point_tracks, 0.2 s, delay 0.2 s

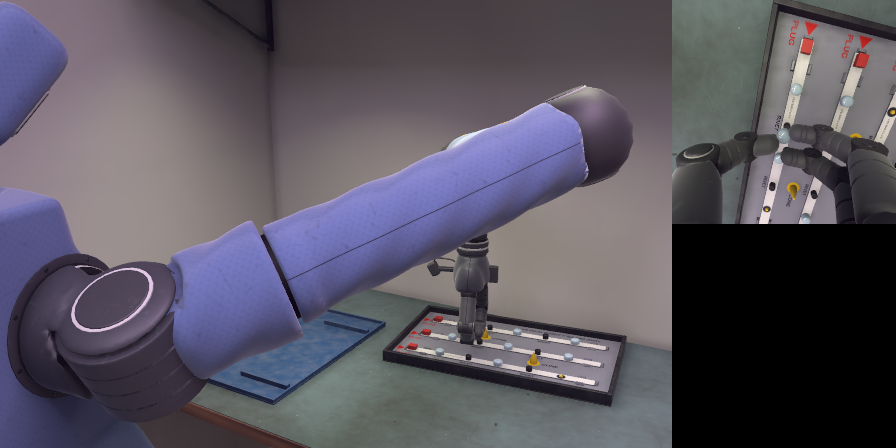R 267 226 1338, 2 97 25, 32 -25 91, 6, tips 0 -17 158, 15 15 160, -15 7 160. Base. Camera 635, -3 -97 -26
0: (470.6, 279.7, 1.308)
1: (468.2, 339.4, 1.327)
2: (469.9, 334.1, 1.350)
3: (0.000, -0.017, 0.158)
4: (0.015, 0.015, 0.160)
5: (-0.015, 0.007, 0.160)
base: (0.000, 0.000, 0.000)

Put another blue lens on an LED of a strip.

0: (523.4, 286.1, 1.265)
1: (520.8, 347.3, 1.286)
2: (521.0, 342.3, 1.307)
3: (0.000, -0.016, 0.158)
4: (0.015, 0.012, 0.159)
